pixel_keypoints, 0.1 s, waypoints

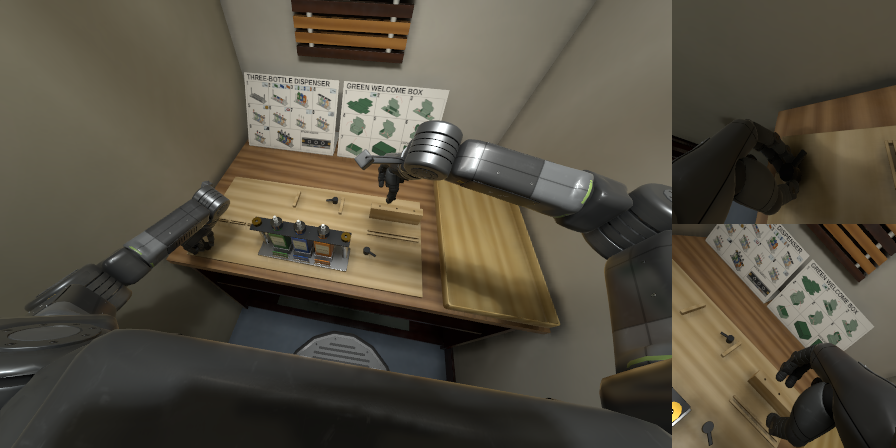R 129 -84 565, 0 57 82, -5 -82 57, 40, tips 14 19 124, 24 74 125, 6 74 125, -10 40 66, -21 39 59. L -438 71 751, 0 57 82, 93 -29 20, 15, tips 15 -30 124, 24 -61 125, 6 -60 125, -10 -41 63, -21 -39 56. Base. Camera 689, 0 -57 -82

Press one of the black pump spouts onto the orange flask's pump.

R560389498552463495548434503t500500500i500501500m500500500r500500500l500500500 L345488448369519452363521457t502486496i499507498m500505498r500500497l501499497 B500500500
